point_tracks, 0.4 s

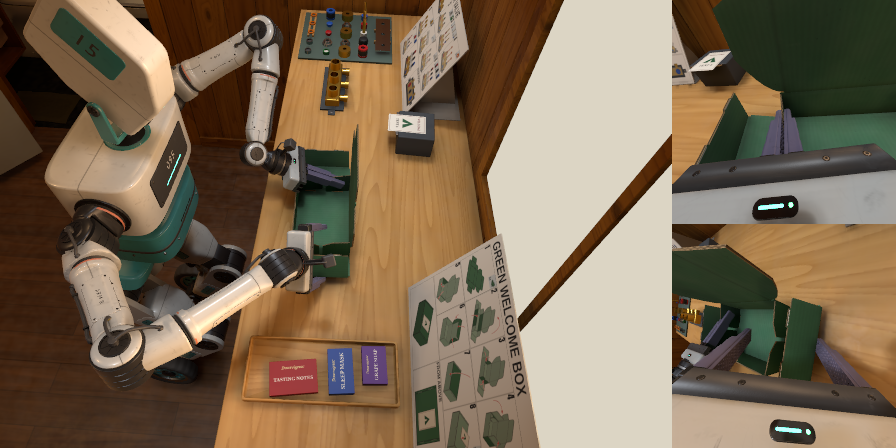R -38 72 1128, 28 -5 96, -3 100 6, 119. L 9 -118 1298, 86 24 45, 8 81 -58, 2. Base. Camera 1029, 2 -58 -81
0: (302.2, 258.4, 1.013)
1: (320.3, 224.1, 1.124)
2: (318.5, 280.3, 1.133)
10: (300.2, 169.0, 1.244)
11: (338.3, 184.5, 1.292)
12: (337.7, 178.5, 1.305)
base: (0.000, 0.000, 0.000)

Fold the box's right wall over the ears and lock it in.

0: (302.5, 242.4, 1.013)
1: (320.5, 212.1, 1.118)
2: (319.4, 254.1, 1.135)
10: (300.0, 170.3, 1.248)
11: (337.9, 185.5, 1.296)
12: (337.4, 180.0, 1.308)
